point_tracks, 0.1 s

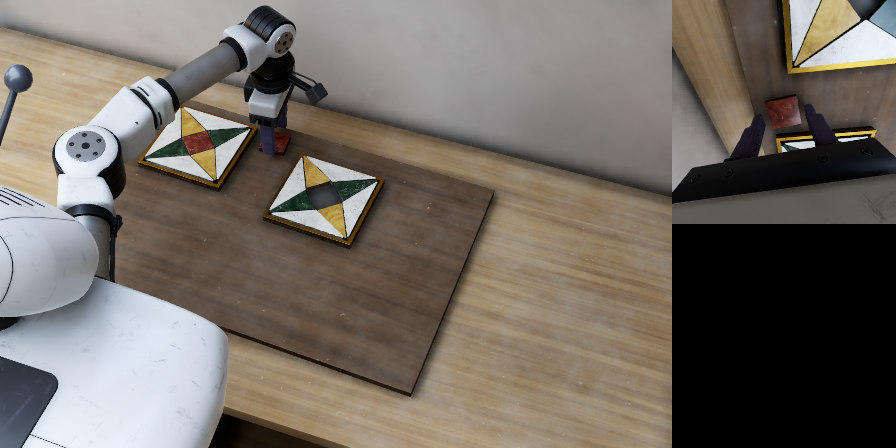R -105 -155 1735, -1 63 77, -26 75 -61, 56. Base. Camera 1279, 1 -64 -77
0: (271.1, 80.9, 1.642)
1: (280.5, 117.8, 1.758)
2: (267.3, 148.4, 1.712)
base: (0.000, 0.000, 0.000)

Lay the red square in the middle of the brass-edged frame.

0: (271.3, 84.1, 1.648)
1: (279.1, 124.2, 1.759)
2: (269.1, 147.5, 1.723)
